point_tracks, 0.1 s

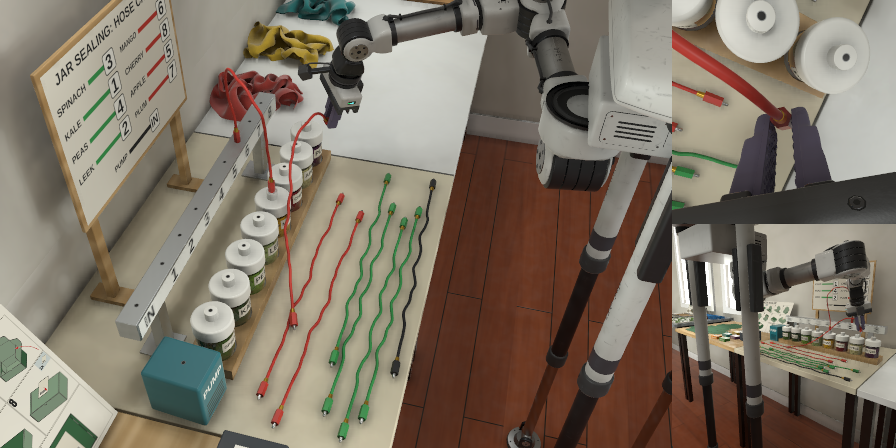R -11 -231 1571, -22 58 78, -36 -79 49, 13. Base. Camera 1896, 0 -73 -69
0: (342.2, 78.1, 1.477)
1: (332.5, 123.8, 1.563)
2: (327.1, 113.0, 1.579)
base: (0.000, 0.000, 0.000)

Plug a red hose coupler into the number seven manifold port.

0: (343.5, 65.6, 1.472)
1: (323.7, 111.1, 1.550)
2: (321.9, 104.7, 1.562)
